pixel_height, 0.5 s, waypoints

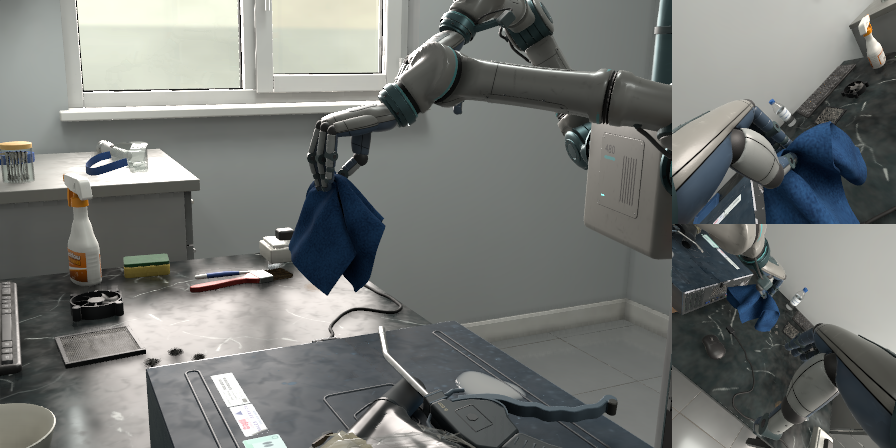R 165 93 1259, 0 100 0, -87 0 -49, 93, tips 15 -10 122, 21 103 119, 4 105 123, -13 105 119, -28 101 98. L -14 181 1034, -31 95 -1, 95 31 8, 3, tips 17 -38 120, 22 -57 122, 5 -55 124, -13 -48 120, -28 -50 106. Camera 469, 0 23 97, 100 0 0

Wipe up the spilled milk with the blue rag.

R430107376 L364184301501460495497t505462476i497528486m500517491r500500500l500500500
